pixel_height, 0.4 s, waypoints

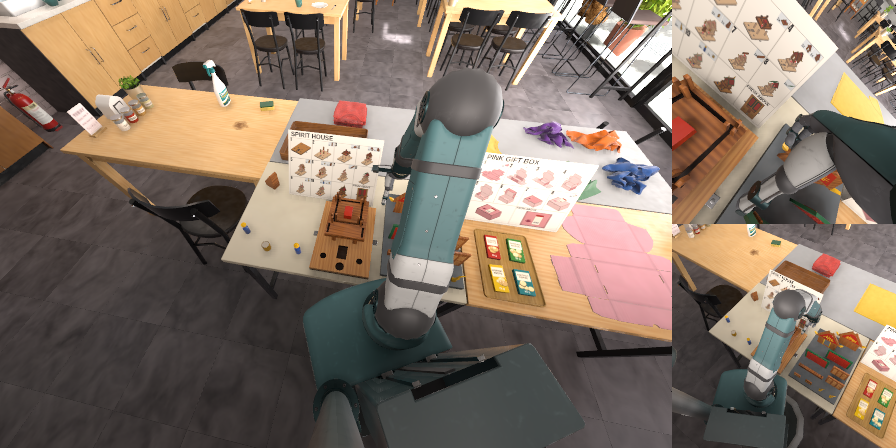R 202 684 563, -7 94 -33, 18 34 92, 70, tips 31 -14 122, 23 70 99, 5 72 105. Base. Head -17 58. Camera 864, 0 85 53, 100 0 0

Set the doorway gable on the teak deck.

R421183214465489505498t484502501i500500500m500500500 B500500500
